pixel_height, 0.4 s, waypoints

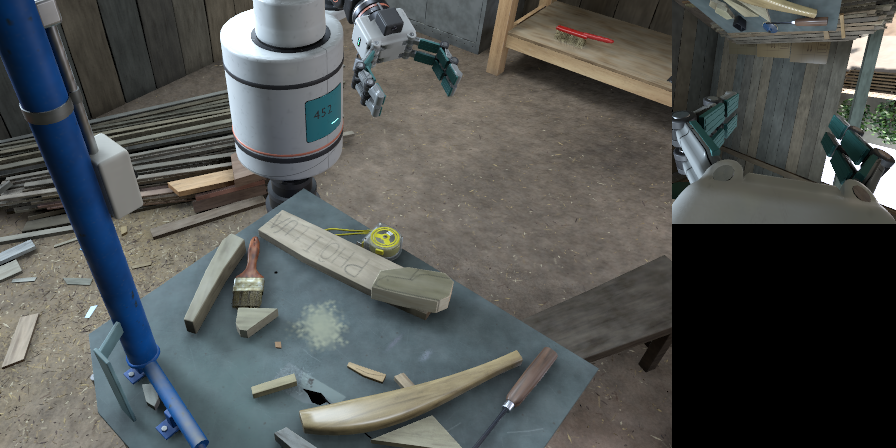R 125 491 801, 39 35 -85, 91 -3 40, 120. Camera 861, 0 69 73, 100 0 0

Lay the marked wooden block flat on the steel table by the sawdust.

R411119337533517469500
